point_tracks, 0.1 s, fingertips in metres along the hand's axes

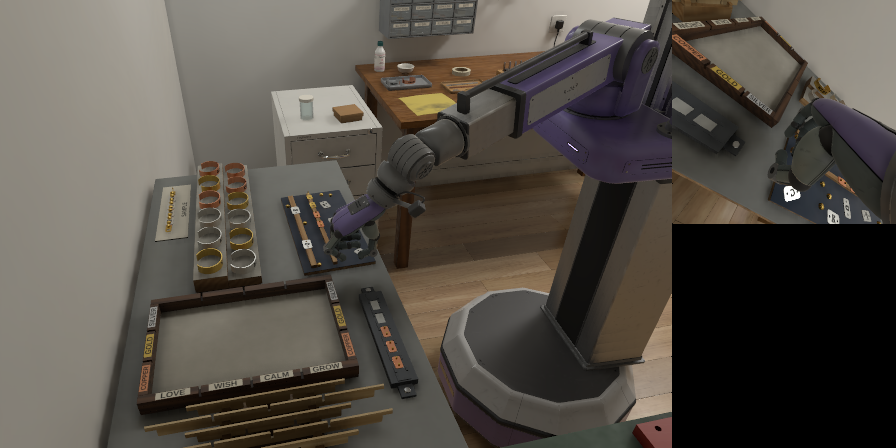R 31 71 982, 1 83 56, -98 13 -17, 7, tips 17 29 104, 18 67 105, 7 36 87, -9 31 78, -18 33 70. Base. Camera 652, -1 -83 -56
0: (351.4, 207.1, 0.915)
1: (357.7, 258.3, 0.984)
2: (344.2, 260.2, 0.980)
3 thumb: (0.017, 0.029, 0.104)
4 index: (0.018, 0.067, 0.105)
5 middle: (0.007, 0.036, 0.087)
6 ring: (-0.009, 0.031, 0.078)
7 little: (-0.018, 0.033, 0.070)
base: (0.000, 0.000, 0.000)

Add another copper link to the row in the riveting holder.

0: (341.1, 193.5, 0.955)
1: (347.8, 243.4, 1.025)
2: (334.7, 245.1, 1.021)
3 thumb: (0.017, 0.028, 0.104)
4 index: (0.017, 0.066, 0.106)
